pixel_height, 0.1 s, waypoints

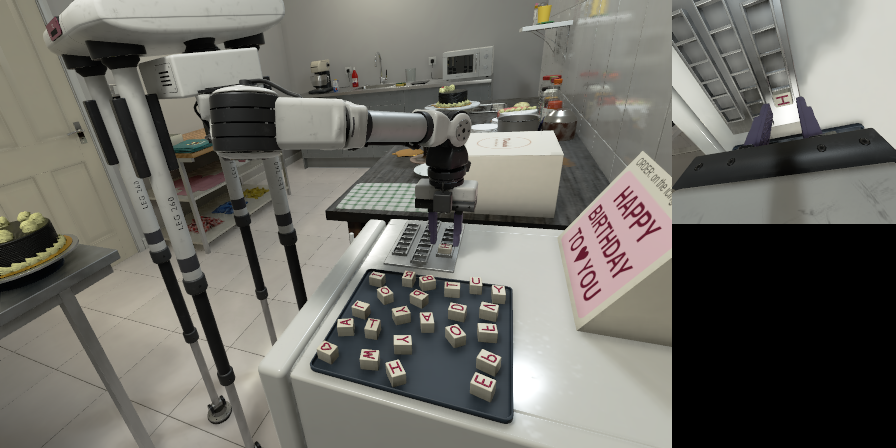R 183 361 649, -1 100 -1, 90 1 -43, 34. Base. Camera 409, -5 42 91, 99 12 0

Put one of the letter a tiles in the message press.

R442237059500508500500 B500500500
